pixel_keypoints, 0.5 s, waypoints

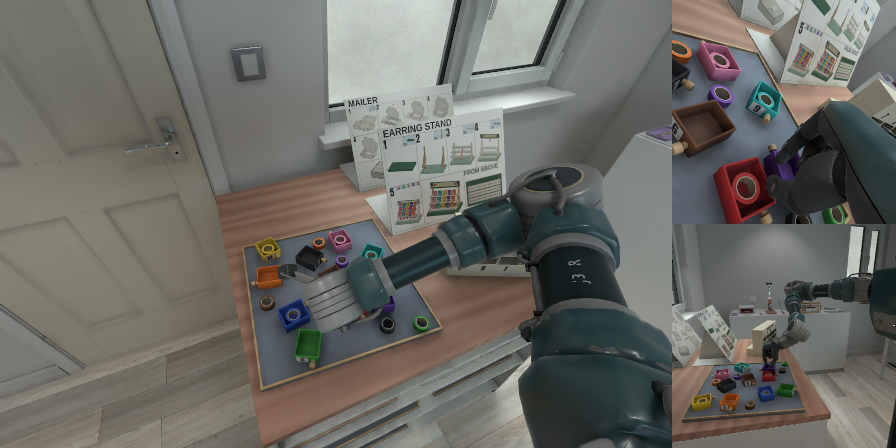R 51 144 639, 10 60 80, 47 -73 49, 5, tips 15 33 124, 15 61 126, 7 44 74, -10 40 66, -22 39 60. Base. Head -23 42. Camera 1430, 0 -74 -67

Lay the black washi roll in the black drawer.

R566567473555626456560617453t500500500i500500500m500500500r500500499l501500499 B500500500
